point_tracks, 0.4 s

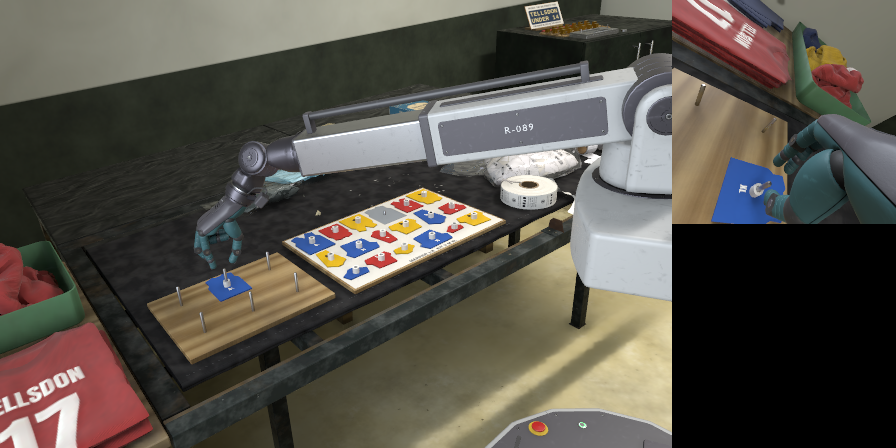R -241 75 1214, 8 89 44, -96 18 -19, 27, tips 15 27 122, 24 68 123, 6 69 122, -9 31 78, -18 32 70. Base. Camera 662, -8 -89 -44
0: (211.0, 206.9, 1.161)
1: (232.1, 256.1, 1.218)
2: (209.9, 260.4, 1.209)
3: (0.015, 0.027, 0.122)
4: (0.024, 0.068, 0.123)
5: (0.006, 0.069, 0.122)
6: (-0.009, 0.031, 0.078)
7: (-0.018, 0.032, 0.070)
base: (0.000, 0.000, 0.000)

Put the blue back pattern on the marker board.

0: (212.1, 209.4, 1.164)
1: (232.0, 258.6, 1.221)
2: (212.0, 262.4, 1.214)
3: (0.015, 0.030, 0.122)
4: (0.024, 0.063, 0.123)
5: (0.006, 0.066, 0.123)
6: (-0.009, 0.032, 0.077)
